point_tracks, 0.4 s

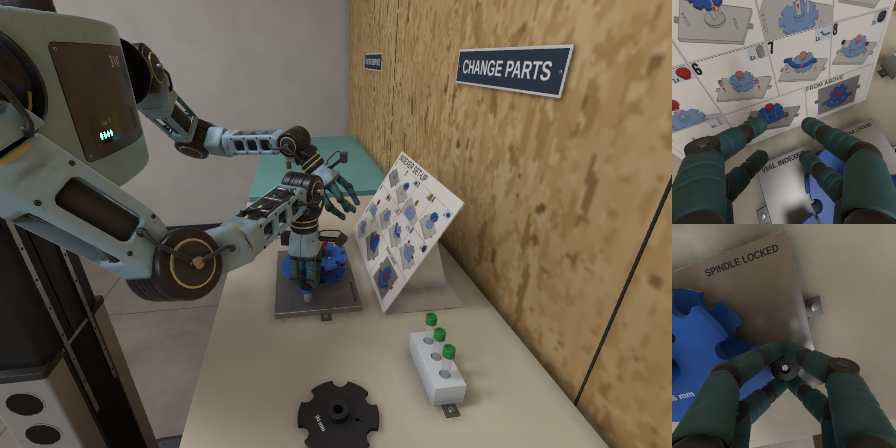R -65 129 785, 1 90 44, -16 43 -89, 0, tips 19 -6 131, 19 5 130, -19 9 132, -19 -3 130. L 33 -43 914, 63 75 18, -26 43 -87, 31, tips 19 24 131, 19 -23 131, -19 -24 131, -19 23 131. Base. Camera 1378, -1 -90 -44
0: (303.9, 233.0, 0.732)
1: (307.4, 277.2, 0.794)
2: (305.3, 282.3, 0.776)
3: (0.019, -0.006, 0.131)
4: (0.019, 0.005, 0.130)
5: (-0.019, 0.009, 0.132)
6: (-0.019, -0.003, 0.130)
10: (318.6, 171.6, 0.892)
11: (345.4, 210.7, 0.892)
12: (349.7, 203.3, 0.936)
13: (0.019, 0.024, 0.131)
14: (0.019, -0.023, 0.131)
15: (-0.019, -0.024, 0.131)
16: (-0.019, 0.023, 0.131)
base: (0.000, 0.000, 0.000)

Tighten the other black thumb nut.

0: (304.1, 233.2, 0.733)
1: (308.4, 275.4, 0.801)
2: (304.7, 284.5, 0.769)
3: (0.019, -0.014, 0.131)
4: (0.019, 0.018, 0.132)
5: (-0.019, 0.014, 0.130)
6: (-0.019, -0.017, 0.132)
10: (318.7, 171.6, 0.892)
11: (345.4, 210.7, 0.892)
12: (349.8, 203.3, 0.936)
13: (0.019, 0.023, 0.131)
14: (0.019, -0.023, 0.132)
15: (-0.019, -0.023, 0.131)
